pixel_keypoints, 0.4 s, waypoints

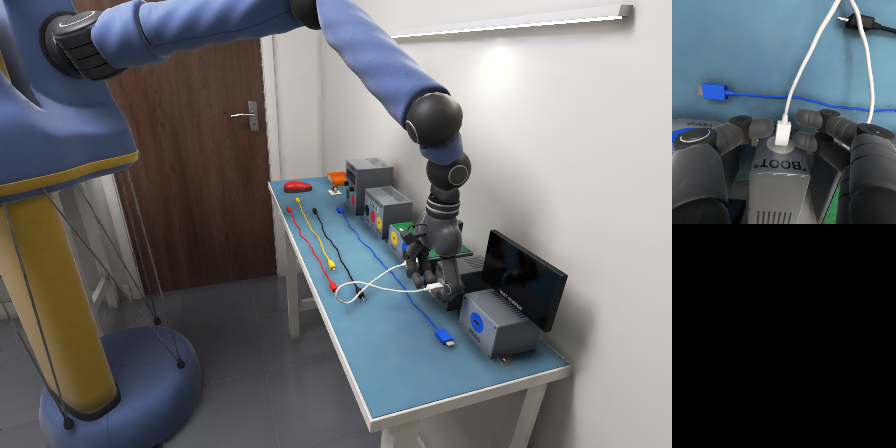R 197 139 779, -1 90 44, -35 -41 84, 24, tips 0 -24 159, 15 22 160, -15 22 160. Base. Camera 491, 0 -91 -42

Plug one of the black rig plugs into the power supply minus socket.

R599518496596601500587586493t500501499i500500500m500501500
